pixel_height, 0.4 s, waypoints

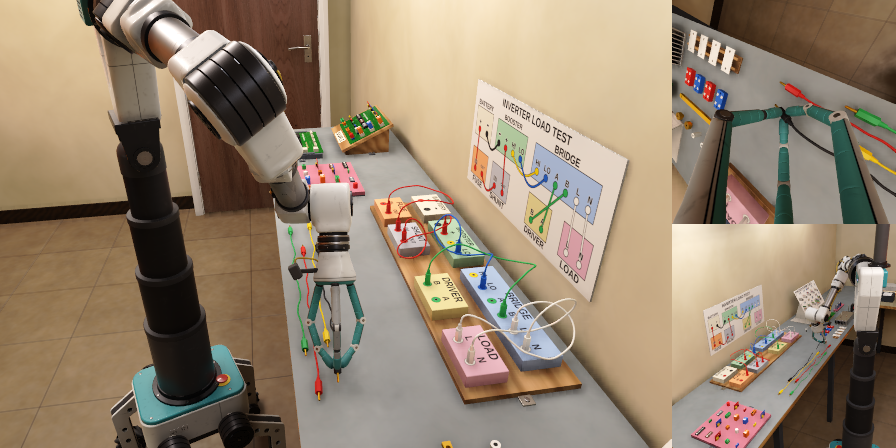R -10 662 701, 1 86 -52, -3 52 86, 7, tips 0 -10 197, 9 4 198, -9 5 198. Base. Camera 703, -1 47 88, 100 2 0

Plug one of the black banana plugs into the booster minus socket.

R338351061500500500497t500507498i480494492m520494493 B500500500
